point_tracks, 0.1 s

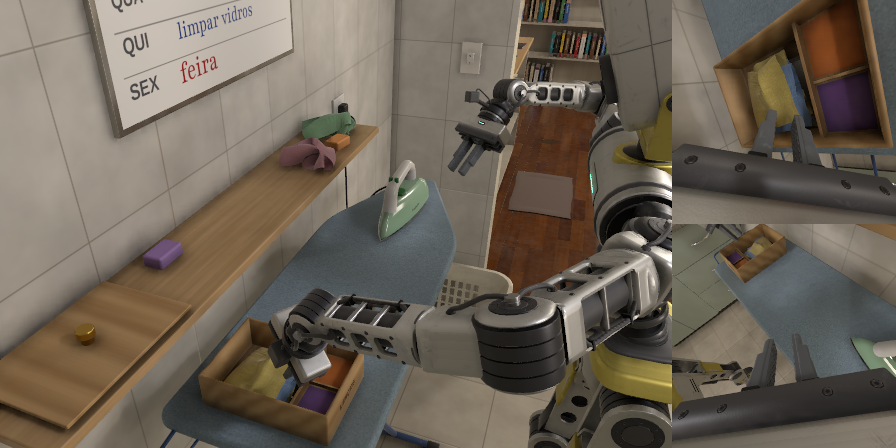R 275 -127 1241, -58 82 -5, -61 -39 69, 20. L -83 236 932, -27 52 81, 47 80 -36, 20. Base. Camera 1653, -2 -87 -50
0: (487.7, 123.3, 1.247)
1: (464.5, 169.3, 1.227)
2: (450.8, 163.6, 1.255)
10: (301.5, 338.3, 0.835)
11: (290.7, 374.2, 0.924)
12: (280.3, 352.9, 0.939)
base: (0.000, 0.000, 0.000)

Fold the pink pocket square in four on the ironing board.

0: (487.8, 123.2, 1.246)
1: (464.6, 169.3, 1.227)
2: (450.9, 163.6, 1.254)
10: (308.1, 321.3, 0.813)
11: (295.6, 355.9, 0.907)
12: (285.6, 333.9, 0.920)
